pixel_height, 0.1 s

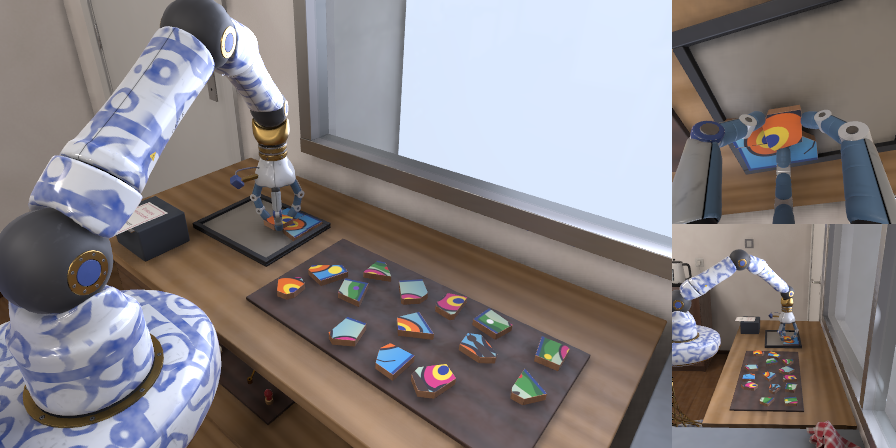R -138 542 953, 0 100 1, -11 -1 99, 47, tips 0 -33 146, 26 15 146, -27 15 146. Base. Camera 576, -1 51 86, 100 2 0

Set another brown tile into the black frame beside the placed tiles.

R278216034500500500485t500502500i499499500m501500501
